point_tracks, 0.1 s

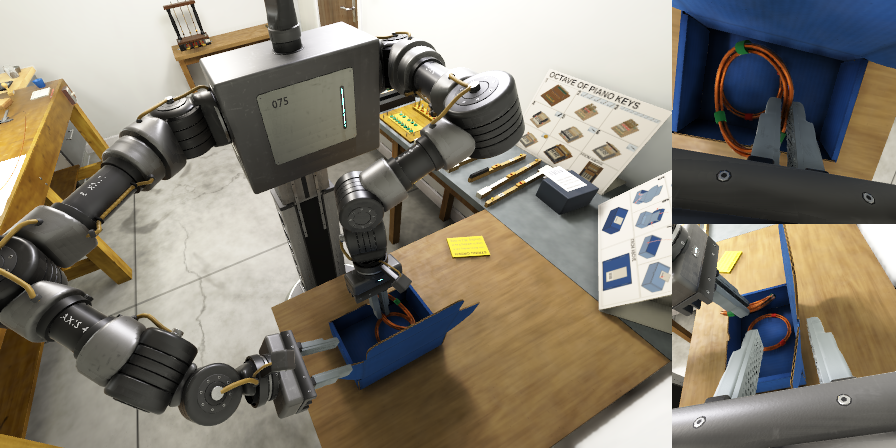R 2 229 538, 83 1 56, 43 65 -63, 41. L 99 190 689, 22 83 51, -90 38 -23, 8. Base. Camera 1632, -10 -68 -73
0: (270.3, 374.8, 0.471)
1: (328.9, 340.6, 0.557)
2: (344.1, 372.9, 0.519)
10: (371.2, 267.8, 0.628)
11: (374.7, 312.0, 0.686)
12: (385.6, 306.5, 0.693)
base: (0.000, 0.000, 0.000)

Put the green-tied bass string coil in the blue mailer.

0: (270.9, 374.4, 0.470)
1: (329.4, 340.3, 0.557)
2: (344.6, 372.6, 0.519)
10: (363.3, 271.2, 0.624)
11: (368.9, 314.7, 0.683)
12: (376.9, 310.7, 0.687)
